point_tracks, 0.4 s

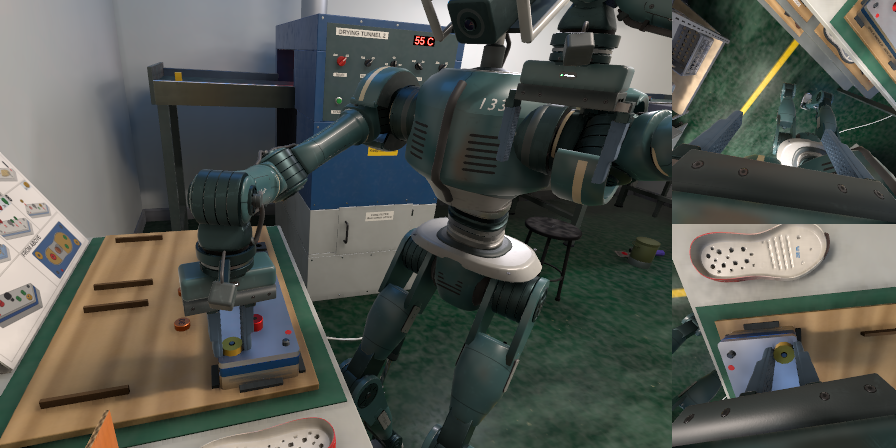R -141 160 524, -6 91 41, -91 12 -41, 27. L 281 -82 510, -7 91 40, -70 -33 63, 110. Base. Camera 444, 6 -91 -40
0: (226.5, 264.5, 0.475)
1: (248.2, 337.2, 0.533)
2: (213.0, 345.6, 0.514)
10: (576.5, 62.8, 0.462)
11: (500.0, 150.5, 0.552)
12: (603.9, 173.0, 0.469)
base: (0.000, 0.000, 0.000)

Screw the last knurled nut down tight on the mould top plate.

0: (226.0, 265.2, 0.475)
1: (249.7, 331.1, 0.546)
2: (210.6, 353.0, 0.503)
10: (576.5, 62.7, 0.462)
11: (499.9, 150.5, 0.552)
12: (603.8, 172.9, 0.469)
